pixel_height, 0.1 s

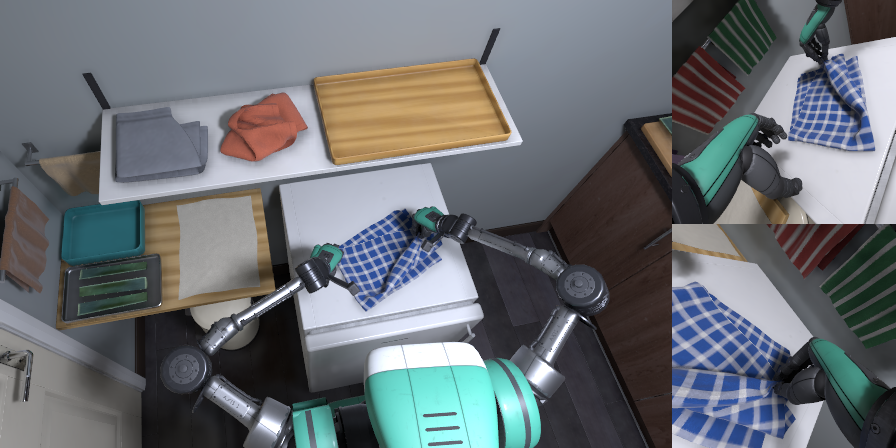R 307 1277 655, -1 100 3, -57 -3 82, 0, tips 13 36 126, 21 50 125, 4 51 127, -13 47 121, -28 49 109. L 35 1203 493, 0 100 1, -37 1 -93, 65, tips 15 -7 124, 21 -86 125, 4 -87 125, -12 -87 122, -28 -89 109. Base. Camera 1360, 4 88 47, 100 -4 0

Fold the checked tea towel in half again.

R420236070t503517495i499494498m501494497r500501500l500500500 L330270157500500500501t500500500i500500500m500500500r500500500l500500500 B500500500
